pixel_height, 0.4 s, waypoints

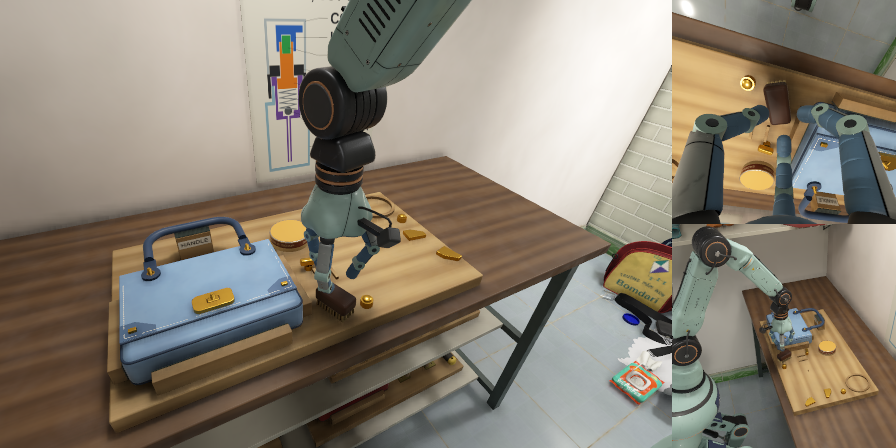R 12 350 392, 0 100 0, -98 0 -22, 35, tips 0 -27 146, 22 12 146, -22 13 146. Base. Camera 462, 2 56 83, 100 -4 0

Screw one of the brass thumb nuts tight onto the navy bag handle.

R369273095500490500501t500501500i501500500m499501500
